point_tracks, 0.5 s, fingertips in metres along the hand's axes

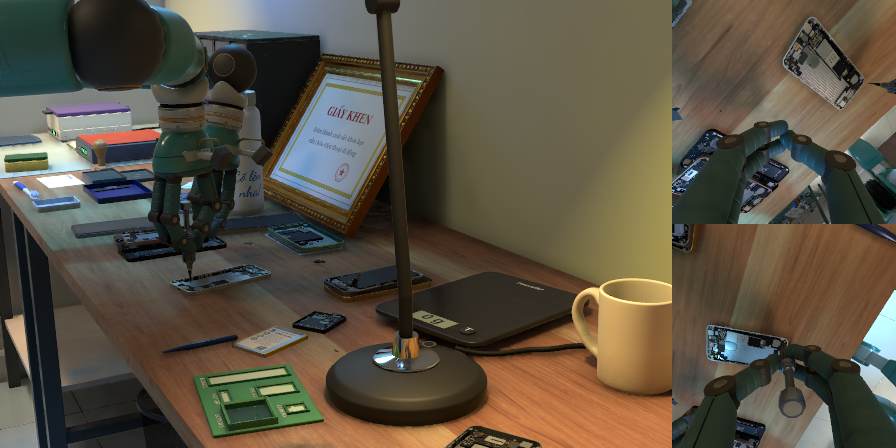R -192 21 1215, 2 97 24, -62 20 -75, 4, tips 0 -11 145, 12 10 146, -12 11 145. L -194 3 1367, -18 98 1, -34 -5 -94, 0, tips 0 4 144, 12 -4 146, -12 -4 146. Base. Camera 391, -2 -97 -25
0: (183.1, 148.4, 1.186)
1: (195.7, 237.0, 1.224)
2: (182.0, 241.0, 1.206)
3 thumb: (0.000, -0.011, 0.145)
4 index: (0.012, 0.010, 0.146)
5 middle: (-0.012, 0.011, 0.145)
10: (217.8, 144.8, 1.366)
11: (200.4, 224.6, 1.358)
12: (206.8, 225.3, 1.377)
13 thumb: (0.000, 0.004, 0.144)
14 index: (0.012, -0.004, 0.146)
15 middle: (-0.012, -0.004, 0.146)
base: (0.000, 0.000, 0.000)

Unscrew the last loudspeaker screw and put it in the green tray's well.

0: (182.4, 149.0, 1.184)
1: (195.5, 239.8, 1.212)
2: (180.7, 239.6, 1.215)
3 thumb: (0.000, 0.009, 0.134)
4 index: (0.012, -0.006, 0.138)
5 middle: (-0.012, -0.006, 0.138)
13 thumb: (0.000, 0.003, 0.144)
14 index: (0.012, -0.003, 0.146)
15 middle: (-0.012, -0.004, 0.145)
